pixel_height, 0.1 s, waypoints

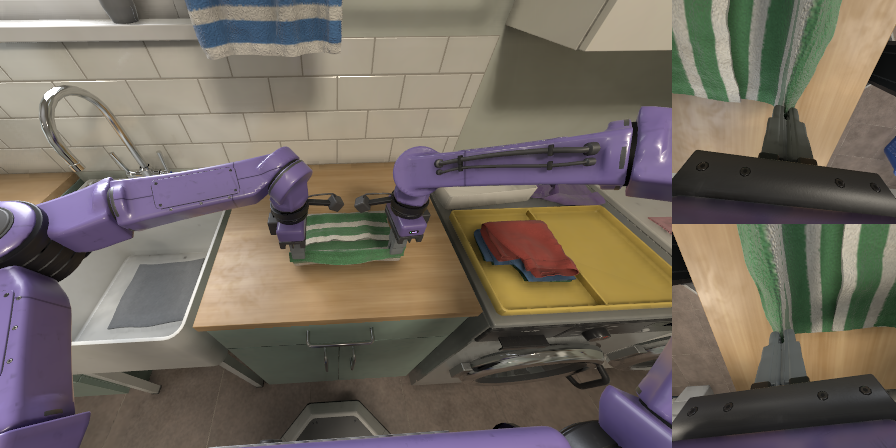R 138 450 334, 0 100 -2, -14 2 99, 4. L -85 451 321, 0 100 -2, 5 -2 -100, 4. Base. Head -3 48. Camera 570, 0 74 67, 100 0 0

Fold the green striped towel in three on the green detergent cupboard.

R391222139502500500496 L298226139503501499496 B499500500 E500499
